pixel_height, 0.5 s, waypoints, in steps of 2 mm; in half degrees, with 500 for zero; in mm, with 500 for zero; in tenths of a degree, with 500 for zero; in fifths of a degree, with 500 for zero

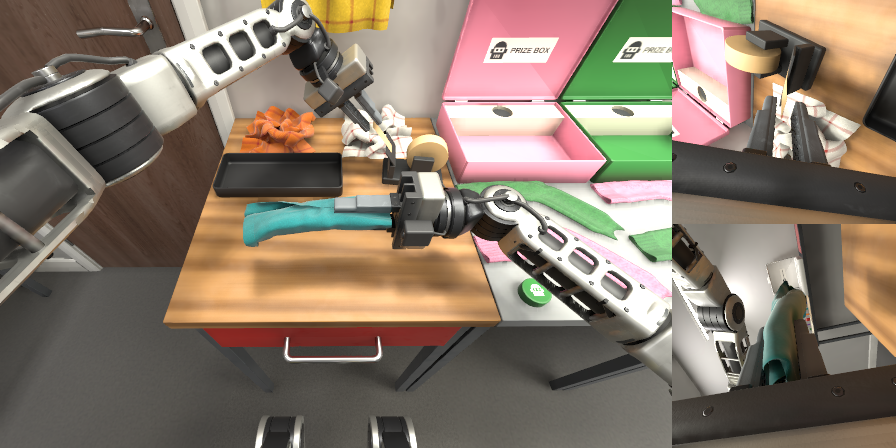R 10 311 262, -100 0 0, 0 100 0, 22. L 64 318 493, 63 77 7, -77 63 10, 16. Base. Head 0 52. Camera 1249, 0 79 62, 100 0 0

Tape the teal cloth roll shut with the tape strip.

R342212469500500501490 L372123462500500500500
